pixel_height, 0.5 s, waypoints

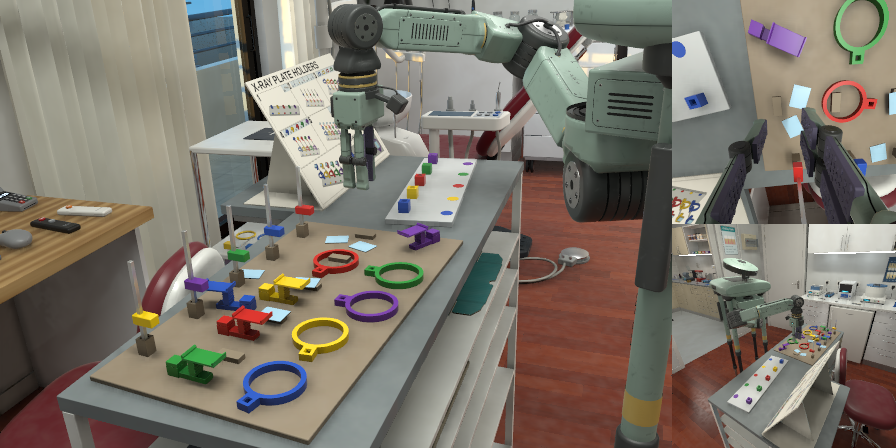R 23 335 1080, 0 100 0, -52 0 -86, 36. Base. Camera 468, -3 37 93, 100 7 0

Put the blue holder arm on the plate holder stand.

R277199117501492501500 B500500500
